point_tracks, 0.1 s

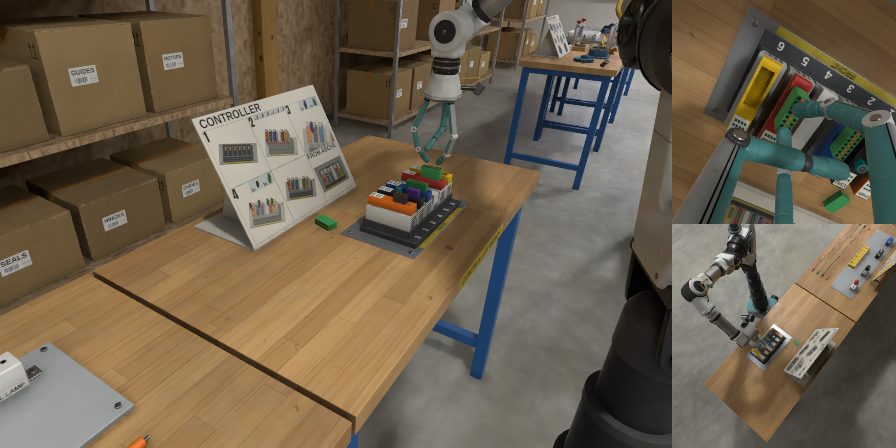R 240 -160 1143, -2 88 48, -56 39 -73, 44, tips 0 53 154, 14 8 199, -14 8 199. Base. Camera 1398, 2 -88 -48
0: (439.5, 108.4, 1.086)
1: (438.5, 153.7, 1.167)
2: (428.0, 161.2, 1.120)
3: (0.000, 0.053, 0.154)
4: (0.014, 0.008, 0.199)
5: (-0.014, 0.008, 0.199)
base: (0.000, 0.000, 0.000)

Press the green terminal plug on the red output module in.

0: (439.7, 111.1, 1.089)
1: (438.7, 156.1, 1.170)
2: (428.2, 163.7, 1.123)
